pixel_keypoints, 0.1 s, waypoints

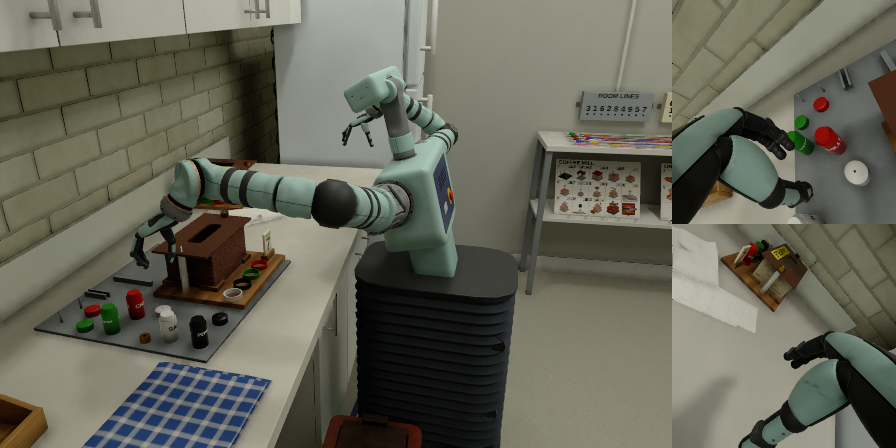R 79 -288 1876, 1 93 38, -95 -10 28, 81, tips 13 -10 103, 18 89 104, 3 90 105. L -375 77 1102, 1 92 38, 97 -10 20, 35, tips 13 -15 105, 20 -63 106, 6 -63 106. Base. Camera 640, -1 -93 -38

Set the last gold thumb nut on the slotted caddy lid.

R521329500534380500507378500t500500500 L307500483331575488299584476t500500500i500500500m500500500 B500500500
